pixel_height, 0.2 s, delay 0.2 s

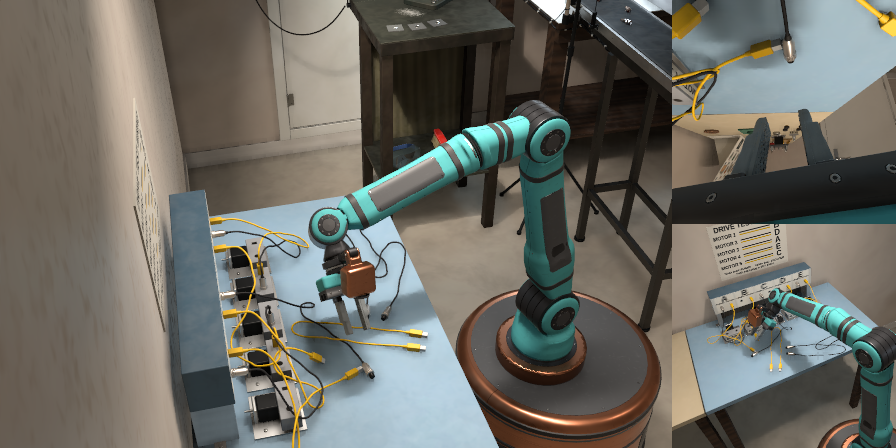R -3 1160 1205, 26 69 -68, 89 11 45, 32. Base. Camera 1283, -2 59 81, 100 4 0

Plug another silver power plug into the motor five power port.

R363336094499503486500 B500500500
